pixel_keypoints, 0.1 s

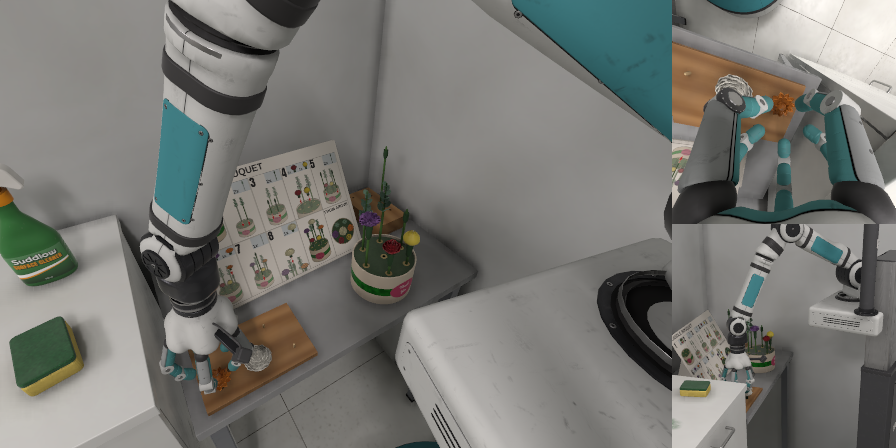R -208 232 556, -6 81 58, -100 -8 0, 53, tips 0 -34 146, 33 -10 147, 20 28 147, -20 28 147, -32 -11 147. Camera 628, 2 -78 -62

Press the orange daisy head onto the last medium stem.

R369654539401720535358715534i499500500m500500500r500500500l500500500
